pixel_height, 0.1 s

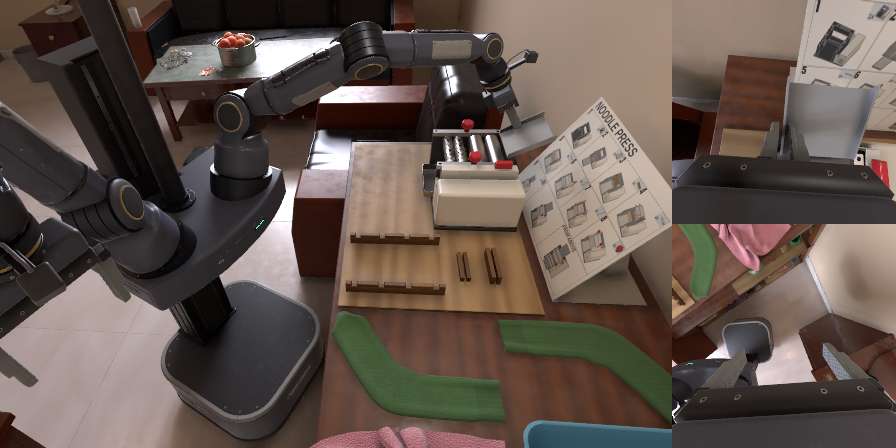R -316 392 256, 0 100 0, -52 0 -86, 110. L 435 599 978, 51 86 -6, -11 -1 -99, 13. Base. Camera 786, -4 69 72, 100 6 0

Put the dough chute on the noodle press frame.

R074329394500500500500 L515121187500500500502 B500500500
